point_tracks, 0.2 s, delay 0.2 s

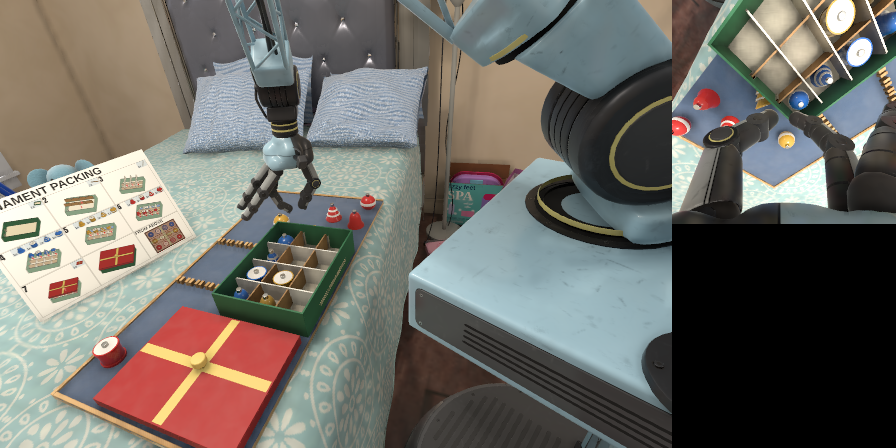R -104 -53 881, 6 86 51, -92 25 -31, 14, tips 0 -20 176, 30 125 157, 0 17 178, -30 124 157. Base. Camera 570, -12 -84 -54
0: (287.7, 156.4, 0.820)
1: (300.0, 200.5, 0.886)
2: (287.3, 203.5, 0.875)
3: (0.000, -0.020, 0.176)
4: (0.030, 0.125, 0.157)
5: (0.000, 0.017, 0.178)
6: (-0.030, 0.124, 0.157)
base: (0.000, 0.000, 0.000)

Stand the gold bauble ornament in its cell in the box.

0: (277.8, 157.5, 0.871)
1: (293.2, 198.9, 0.936)
2: (276.4, 201.0, 0.933)
3: (0.000, -0.024, 0.176)
4: (0.030, 0.124, 0.157)
5: (0.000, 0.022, 0.178)
6: (-0.030, 0.125, 0.157)
